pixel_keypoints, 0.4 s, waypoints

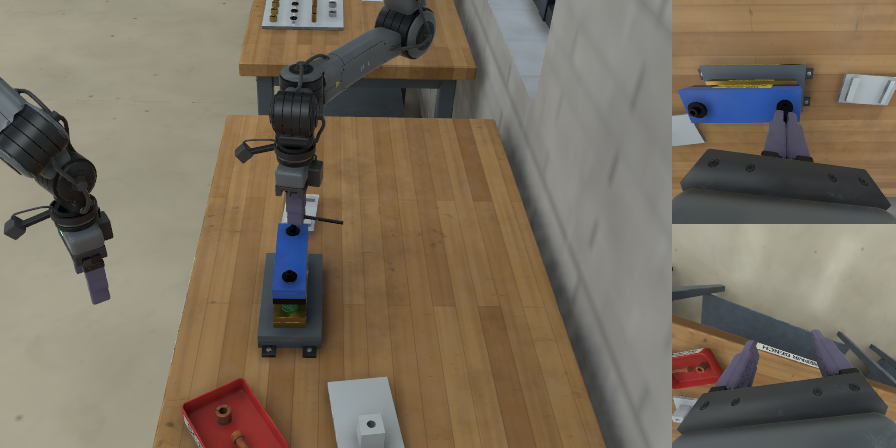R -397 90 1197, -2 79 62, -54 -53 66, 75. L -71 -15 1321, -2 79 62, 19 -61 77, 5. Base. Camera 963, 2 -79 -62

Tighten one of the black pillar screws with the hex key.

R242494500266607500248557500 L459404499462484497456492501 B500500500
